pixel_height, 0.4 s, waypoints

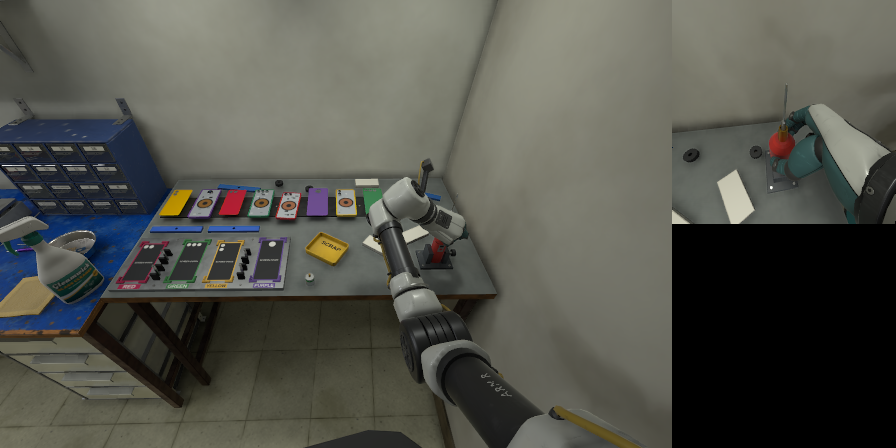R 298 550 562, 23 84 49, 90 1 -44, 34, tips 16 22 124, 24 71 125, 7 72 125, -9 40 63, -21 39 57. Base. Head -13 42. Camera 682, 0 69 73, 100 0 0

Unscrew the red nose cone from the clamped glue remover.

R445228132501416500485t501525493i499488497m499486496r500500495l500500497 B500500500
